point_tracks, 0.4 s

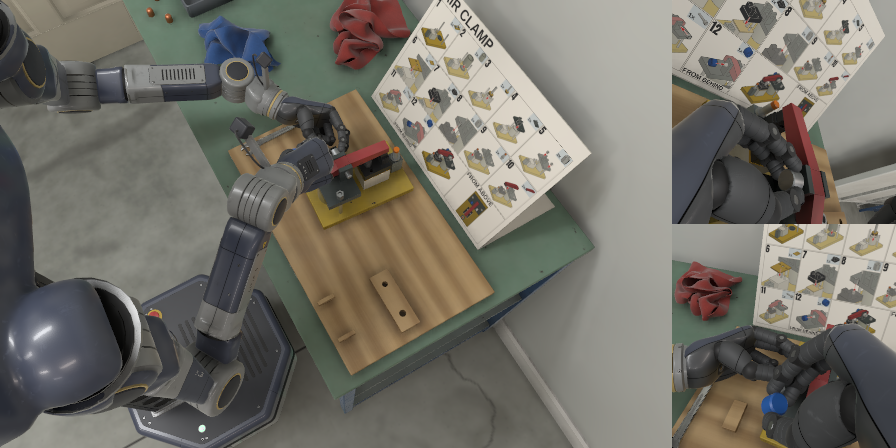R -69 -124 978, -26 -15 95, 88 -44 17, 12, tips 15 31 124, 24 58 125, 6 57 125, -10 43 56, -22 41 51. L -3 -141 1044, 42 87 -26, -87 31 -38, 11, tips 14 -32 124, 24 -57 125, 5 -60 125, -10 -43 56, -22 -42 51. Base. Camera 1049, -2 -37 -93
0: (311.2, 155.3, 0.863)
1: (288.5, 157.0, 0.975)
2: (304.3, 149.5, 0.980)
3: (0.015, 0.031, 0.124)
4: (0.024, 0.058, 0.125)
5: (0.006, 0.057, 0.125)
6: (-0.010, 0.043, 0.056)
7: (-0.022, 0.041, 0.051)
10: (307.3, 97.9, 1.075)
11: (326.1, 151.0, 1.038)
12: (340.3, 146.7, 1.050)
13: (0.014, -0.032, 0.124)
14: (0.024, -0.057, 0.125)
15: (0.005, -0.060, 0.125)
16: (-0.010, -0.043, 0.056)
17: (-0.022, -0.042, 0.051)
base: (0.000, 0.000, 0.000)

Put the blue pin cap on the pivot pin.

0: (359.3, 204.1, 0.871)
1: (324.8, 171.8, 0.959)
2: (335.1, 167.4, 0.963)
3: (0.015, 0.043, 0.120)
4: (0.023, 0.052, 0.123)
5: (0.005, 0.051, 0.122)
7: (-0.021, 0.041, 0.052)
10: (307.4, 98.1, 1.075)
11: (328.7, 150.4, 1.040)
12: (337.9, 147.6, 1.048)
13: (0.016, -0.052, 0.117)
14: (0.021, -0.048, 0.122)
15: (0.006, -0.050, 0.120)
16: (-0.011, -0.042, 0.056)
17: (-0.021, -0.042, 0.051)
